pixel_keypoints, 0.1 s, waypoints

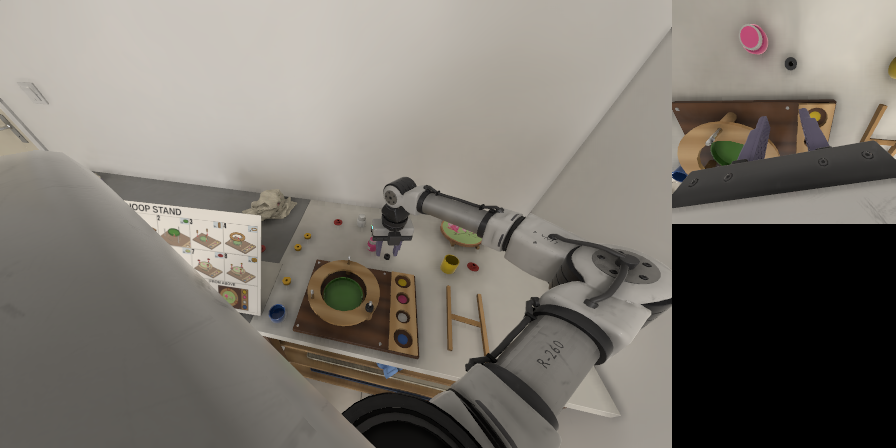R 160 87 705, 0 74 68, 100 -1 0, 42. Base. Camera 649, 0 -73 -68

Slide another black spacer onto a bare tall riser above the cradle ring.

R558493590543532581560532581 B499500500
